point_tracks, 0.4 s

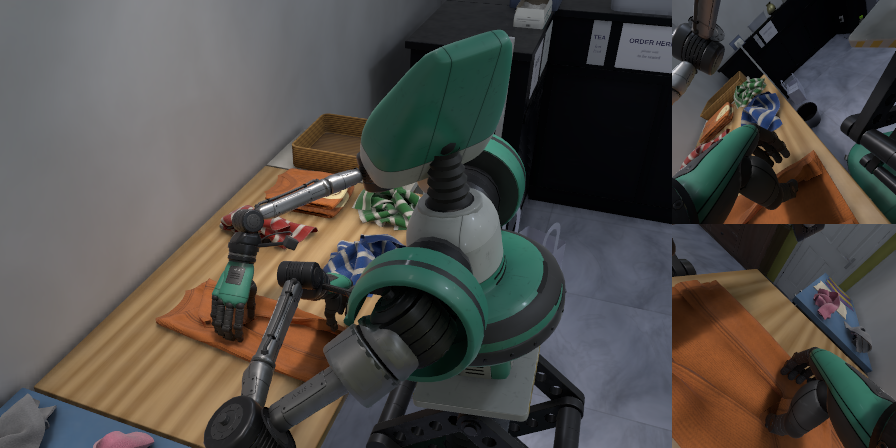R -196 214 1436, 2 84 55, -27 53 -80, 60, tips 15 10 125, 21 84 125, 4 85 125, -13 85 122, -28 87 109. L 8 195 1396, 6 80 59, -47 55 -69, 32, tips 15 -23 124, 21 -71 125, 4 -71 125, -13 -71 122, -27 -73 110. Base. Camera 978, -3 -84 -55
0: (237.7, 278.9, 1.371)
1: (250.2, 311.4, 1.468)
2: (235.9, 335.9, 1.404)
3: (0.015, 0.010, 0.125)
4: (0.021, 0.084, 0.125)
5: (0.004, 0.085, 0.125)
6: (-0.013, 0.085, 0.122)
7: (-0.028, 0.087, 0.109)
10: (335.3, 273.0, 1.325)
11: (333.0, 325.3, 1.378)
12: (344.7, 308.9, 1.414)
13: (0.015, -0.023, 0.124)
14: (0.021, -0.071, 0.125)
15: (0.004, -0.071, 0.125)
16: (-0.013, -0.071, 0.122)
17: (-0.027, -0.073, 0.110)
base: (0.000, 0.000, 0.000)

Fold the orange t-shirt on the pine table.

0: (237.6, 279.0, 1.371)
1: (250.2, 311.5, 1.469)
2: (235.9, 336.0, 1.405)
4: (0.021, 0.085, 0.125)
6: (-0.013, 0.084, 0.122)
7: (-0.027, 0.087, 0.109)
10: (317.7, 264.1, 1.343)
11: (320.4, 311.5, 1.409)
12: (331.9, 293.4, 1.441)
